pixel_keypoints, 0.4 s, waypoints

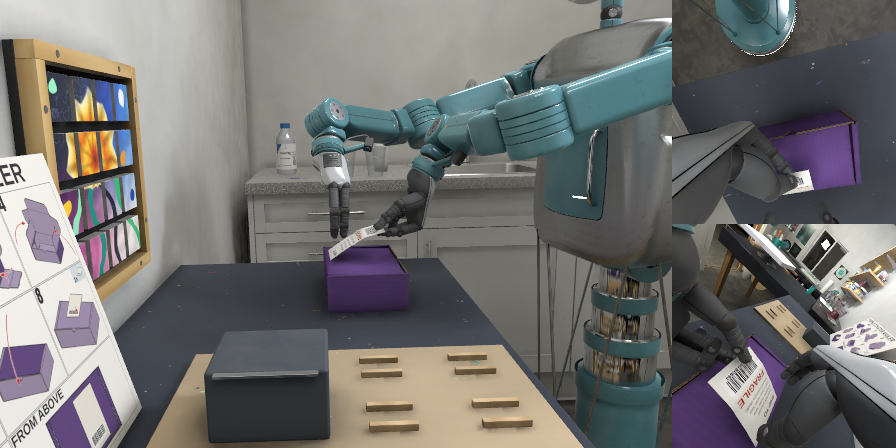R 6 3 1047, 2 98 18, 5 18 -98, 68, tips 15 8 124, 21 91 126, 4 90 125. L 85 9 1043, -82 43 -37, -21 -84 -50, 0, tips 14 -40 124, 17 -50 124, 6 -45 63. Base. Camera 322, -2 -98 -18

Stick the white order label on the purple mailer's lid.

R501405500501497488503506513t500511500i500485500m500485500 L592466500544506501546519501t505489496i502510496m500500500 B500500500
